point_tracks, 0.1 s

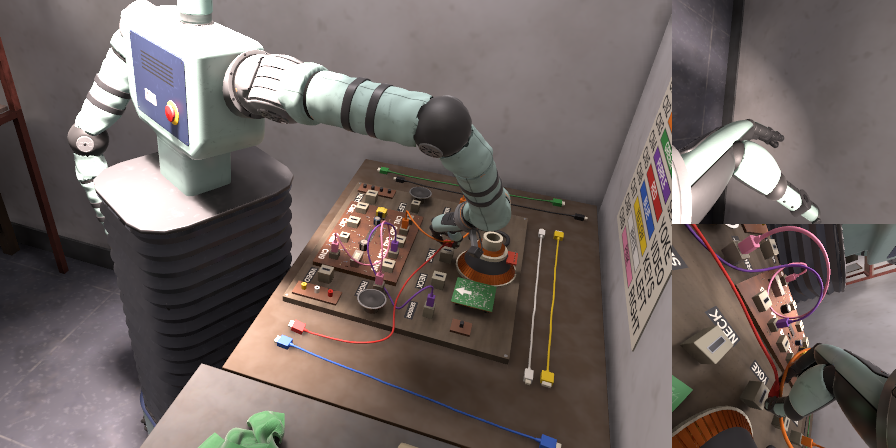R 250 41 1263, 23 52 82, -85 -30 43, 10, tips 12 21 105, 13 51 106, 6 38 54. L -460 -46 1632, 72 -61 33, 22 -24 -94, 81, tips 13 10 103, 18 -89 104, 3 -90 105. Base. Camera 1613, 4 -82 -56
0: (441.7, 212.6, 1.164)
1: (452.1, 243.4, 1.256)
2: (439.4, 239.2, 1.269)
3: (0.012, 0.021, 0.105)
4: (0.013, 0.051, 0.106)
5: (0.006, 0.038, 0.054)
10: (142.7, 232.4, 1.593)
11: (176.2, 202.2, 1.585)
12: (177.7, 211.6, 1.680)
13: (0.013, 0.010, 0.103)
14: (0.018, -0.089, 0.104)
15: (0.003, -0.090, 0.105)
base: (0.000, 0.000, 0.000)

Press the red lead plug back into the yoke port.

0: (450.5, 201.0, 1.175)
1: (450.7, 243.0, 1.252)
2: (442.1, 240.7, 1.260)
3: (0.014, 0.037, 0.101)
4: (0.016, 0.035, 0.100)
5: (0.006, 0.038, 0.052)
10: (142.8, 232.5, 1.593)
11: (176.4, 202.3, 1.585)
12: (177.9, 211.7, 1.680)
15: (0.003, -0.089, 0.105)
